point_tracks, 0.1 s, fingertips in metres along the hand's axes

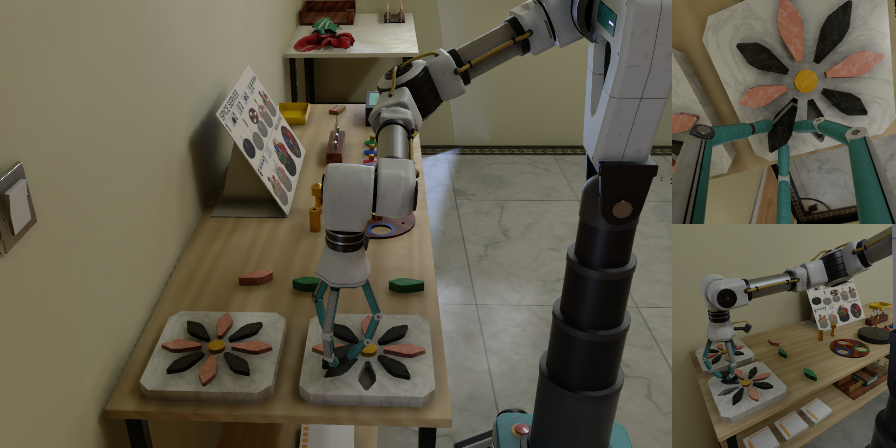R 6 214 1140, -4 90 43, 62 36 -70, 27, tips 0 -22 199, 16 9 199, -17 10 198. Camera 784, -2 -88 -47
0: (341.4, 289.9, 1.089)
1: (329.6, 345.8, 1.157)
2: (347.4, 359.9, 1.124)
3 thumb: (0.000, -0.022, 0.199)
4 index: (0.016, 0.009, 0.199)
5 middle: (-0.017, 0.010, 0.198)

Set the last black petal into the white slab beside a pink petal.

0: (341.8, 291.0, 1.090)
1: (332.6, 349.1, 1.152)
2: (344.7, 358.7, 1.130)
3 thumb: (0.000, -0.005, 0.194)
4 index: (0.004, -0.005, 0.193)
5 middle: (-0.004, -0.005, 0.192)
